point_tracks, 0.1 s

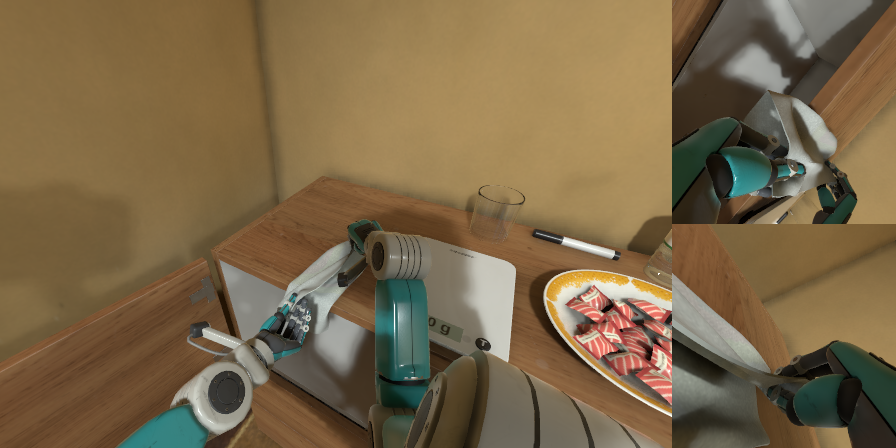R 37 43 519, -2 45 89, -38 -83 41, 0, tips 9 31 80, 13 36 83, 2 36 83, -8 30 80, -18 32 72. L -61 110 418, 39 -75 53, -14 -61 -78, 0, tips 10 -29 83, 14 -35 83, 3 -30 83, -8 -28 80, -18 -30 72. Head -60 33. Camera 1144, 0 -84 -55
0: (362.9, 215.2, 0.412)
1: (357.8, 251.8, 0.515)
2: (353.2, 242.1, 0.523)
3: (0.009, 0.031, 0.080)
4: (0.013, 0.036, 0.083)
5: (0.002, 0.036, 0.083)
6: (-0.008, 0.030, 0.080)
7: (-0.018, 0.032, 0.072)
10: (246.6, 386.5, 0.355)
11: (290.9, 296.4, 0.411)
12: (294.4, 302.1, 0.426)
13: (0.010, -0.029, 0.083)
14: (0.014, -0.035, 0.083)
15: (0.003, -0.030, 0.083)
16: (-0.008, -0.028, 0.080)
17: (-0.018, -0.030, 0.072)
head: (-1.046, 0.576)

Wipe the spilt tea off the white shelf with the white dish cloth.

0: (362.4, 217.2, 0.414)
1: (357.4, 253.2, 0.517)
2: (352.9, 243.5, 0.525)
3: (0.012, 0.042, 0.075)
4: (0.013, 0.027, 0.078)
5: (0.003, 0.032, 0.081)
6: (-0.008, 0.031, 0.080)
10: (247.5, 387.9, 0.356)
11: (292.4, 298.0, 0.411)
12: (296.0, 303.7, 0.426)
13: (0.012, -0.051, 0.072)
14: (0.013, -0.021, 0.078)
15: (0.003, -0.023, 0.080)
16: (-0.008, -0.029, 0.080)
17: (-0.018, -0.031, 0.072)
